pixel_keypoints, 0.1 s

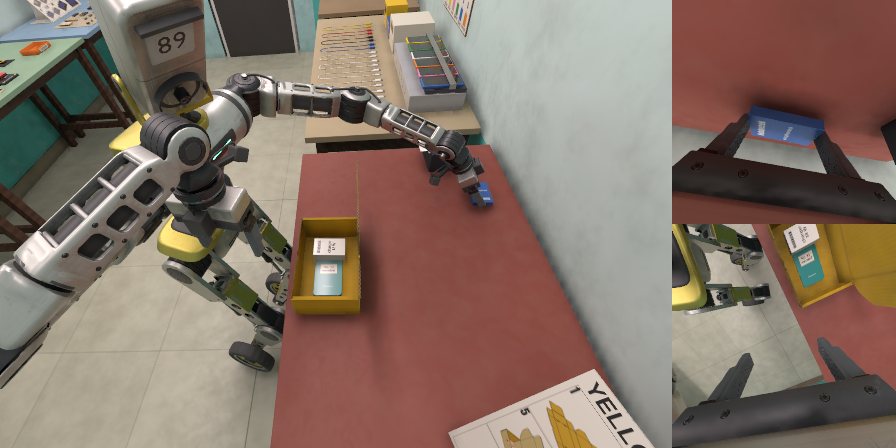R -180 34 546, 7 64 77, 97 14 -21, 89. L 429 -100 962, 61 52 59, 5 -77 63, 87. Base. Camera 731, -7 -64 -77

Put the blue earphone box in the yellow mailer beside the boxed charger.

R369454500 L627394457638417458647451462 B500500500
